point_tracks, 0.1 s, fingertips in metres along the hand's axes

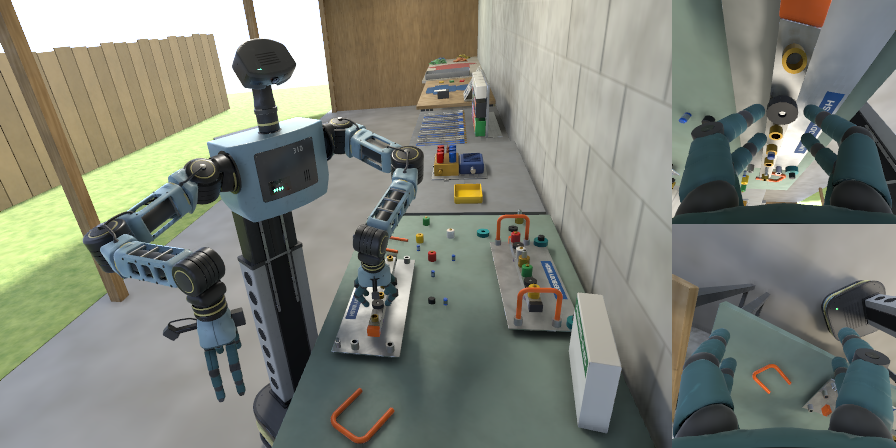R -209 280 826, 13 89 43, -26 -39 89, 112, tips 18 -65 131, 19 65 131, -19 65 131, -19 -65 131. L 110 198 1142, 13 72 68, -99 8 11, 39, tips 18 28 131, 19 -28 131, -19 -28 131, -19 28 131. Base. Camera 1607, -12 -90 -43
0: (212.8, 316.8, 0.774)
1: (229.5, 390.5, 0.767)
2: (227.4, 344.2, 0.884)
3 thumb: (0.018, -0.065, 0.131)
4 index: (0.019, 0.065, 0.131)
5 middle: (-0.019, 0.065, 0.131)
6 ring: (-0.019, -0.065, 0.131)
10: (372.7, 267.4, 1.060)
11: (364.8, 296.6, 1.145)
12: (386.7, 295.4, 1.139)
13 thumb: (0.018, 0.028, 0.131)
14 index: (0.019, -0.028, 0.131)
15 middle: (-0.019, -0.028, 0.131)
16 ring: (-0.019, 0.028, 0.131)
base: (0.000, 0.000, 0.000)

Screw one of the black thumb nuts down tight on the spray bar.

0: (213.0, 316.5, 0.775)
1: (229.6, 390.3, 0.767)
2: (227.5, 344.0, 0.884)
3 thumb: (0.019, -0.064, 0.131)
4 index: (0.019, 0.064, 0.131)
10: (377.5, 266.2, 1.063)
11: (363.6, 301.2, 1.128)
12: (381.3, 292.6, 1.154)
